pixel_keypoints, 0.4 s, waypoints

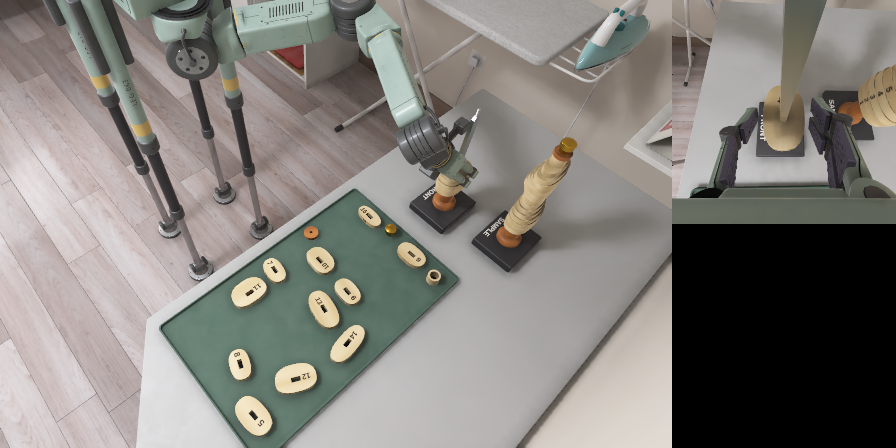R 267 -125 1033, 48 9 87, 67 60 -43, 66. Base. Camera 937, 4 -56 -83

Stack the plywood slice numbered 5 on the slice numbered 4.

R564426444578430446601471437 B500500500
